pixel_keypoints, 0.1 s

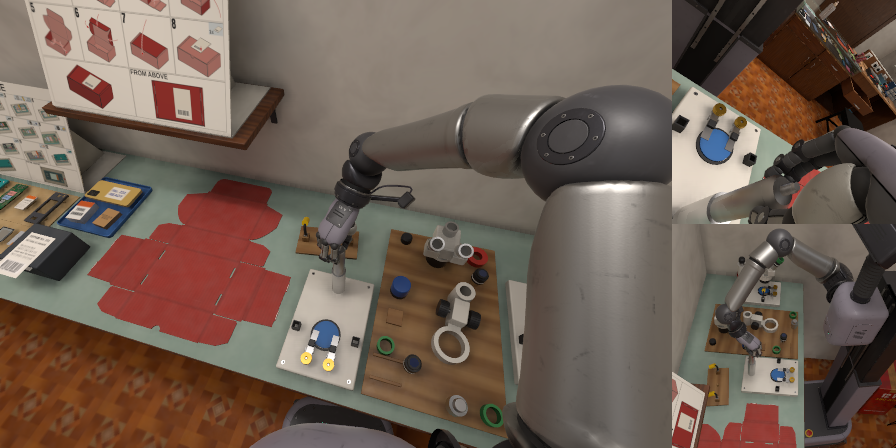R 5 56 557, 0 59 81, -62 63 -46, 21, tips 13 20 105, 20 54 106, 6 54 106, -8 34 55. Base. Camera 682, 0 -59 -81

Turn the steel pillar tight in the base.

R502486498508538488496545510t500508498i499497498m499496498r500500499 B500500500
